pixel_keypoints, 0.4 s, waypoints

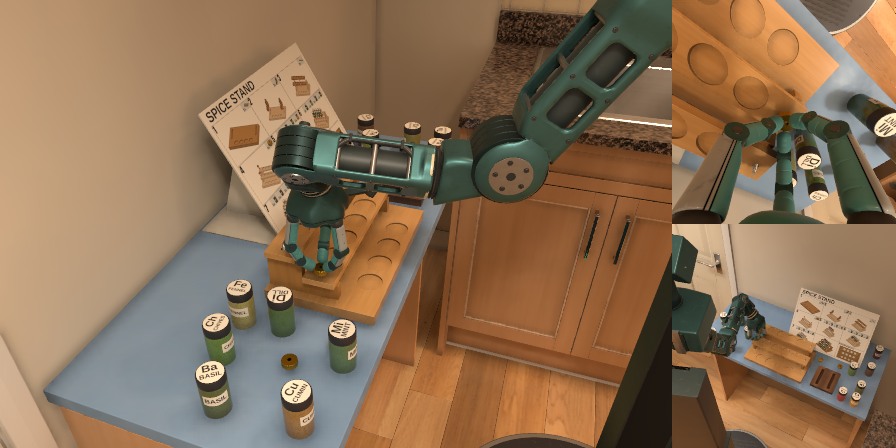R -25 58 940, 3 82 58, -24 56 -79, 12, tips 0 -10 153, 14 8 153, -15 8 153. Base. Camera 680, -3 -82 -57

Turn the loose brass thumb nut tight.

R481457497479541498489559496t500498499i499500500m500500500 B500500500
